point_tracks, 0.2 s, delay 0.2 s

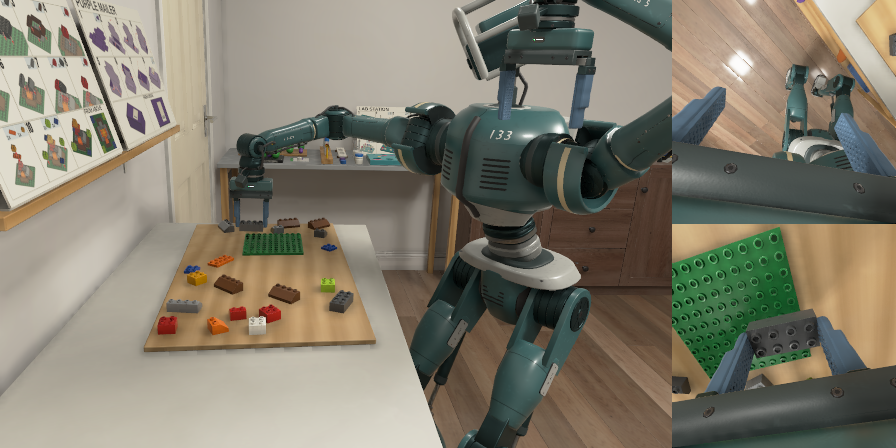R -230 -4 1477, -5 95 29, -100 -2 -7, 62. L 302 -161 808, -3 96 29, -60 -25 76, 110. Base. Camera 1310, 3 -96 -29
0: (250.6, 178.2, 1.441)
1: (265.8, 221.7, 1.480)
2: (235.3, 221.0, 1.474)
10: (548.9, 29.3, 0.773)
11: (501.2, 110.6, 0.857)
12: (578.5, 119.3, 0.758)
base: (0.000, 0.000, 0.000)

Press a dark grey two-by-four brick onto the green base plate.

0: (271.9, 183.0, 1.461)
1: (284.4, 225.4, 1.501)
2: (259.2, 225.4, 1.492)
10: (549.0, 29.2, 0.773)
11: (501.2, 110.6, 0.857)
12: (578.5, 119.2, 0.758)
